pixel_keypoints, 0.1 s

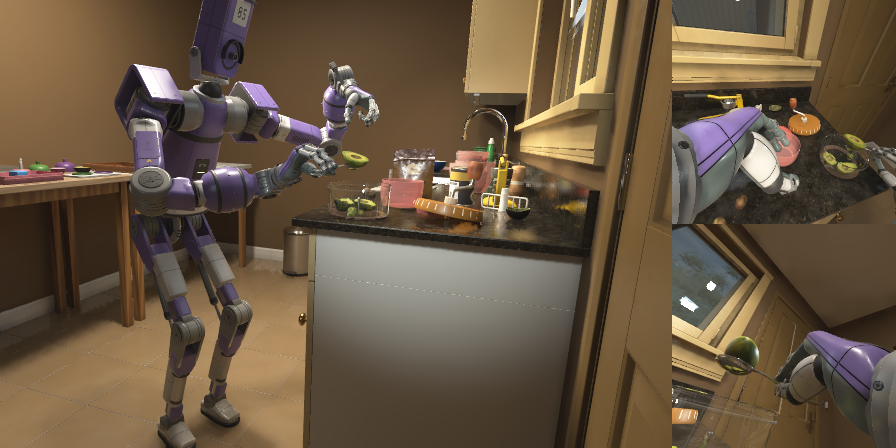R -12 -136 1057, 80 35 -49, 9 -87 -48, 0, tips 16 38 124, 21 51 126, 4 51 124, -12 49 122. L 68 -317 1346, -23 88 -42, -95 -10 31, 44, tips 15 -17 124, 24 -77 126, 6 -76 125, -10 -40 66. Base. Camera 1099, 4 -98 -19

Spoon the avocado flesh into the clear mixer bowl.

R458389496494421500494411500t501512496i499495498m500498499r500497498 L529301500512344499530345501t500500500i500500500m500499500r500500500 B500500500
